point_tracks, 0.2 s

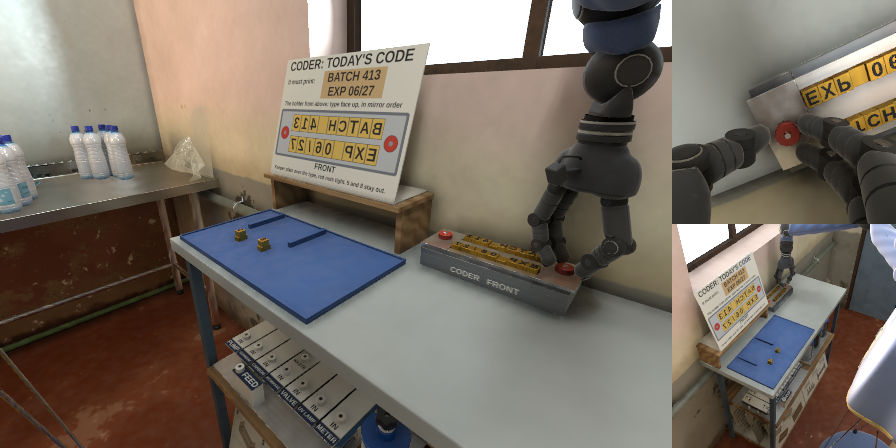R 362 53 520, 2 93 37, -29 -35 89, 25, tips 0 -25 177, 15 22 178, -15 23 178. Base. Camera 320, -2 -93 -36
0: (589.5, 182.0, 0.475)
1: (582.8, 264.0, 0.500)
2: (556.4, 251.3, 0.539)
3: (0.000, -0.025, 0.177)
4: (0.015, 0.022, 0.178)
5: (-0.015, 0.023, 0.178)
base: (0.000, 0.000, 0.000)

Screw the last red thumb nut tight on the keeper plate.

0: (589.6, 181.7, 0.476)
1: (586.7, 262.1, 0.504)
2: (553.3, 252.5, 0.536)
3: (0.000, -0.024, 0.177)
4: (0.015, 0.023, 0.178)
5: (-0.015, 0.023, 0.179)
